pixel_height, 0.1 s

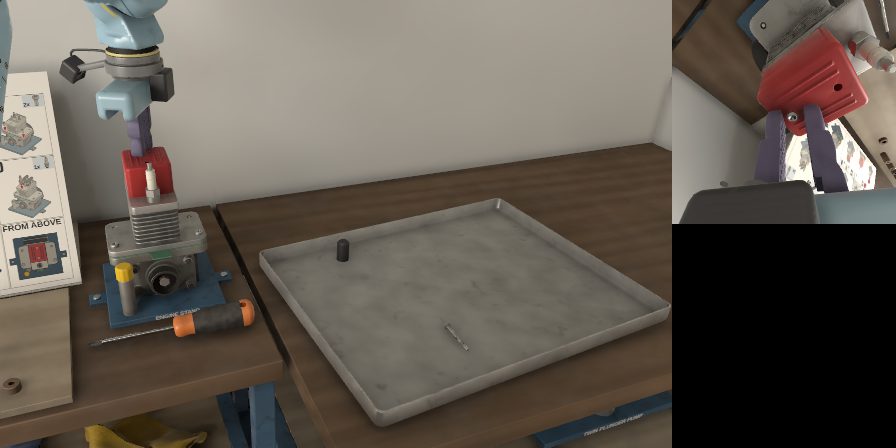R -244 301 766, -1 100 0, -7 0 -100, 15. Base. Camera 507, 1 48 88, 100 -3 0

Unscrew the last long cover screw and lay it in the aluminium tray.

R145140206500556500500
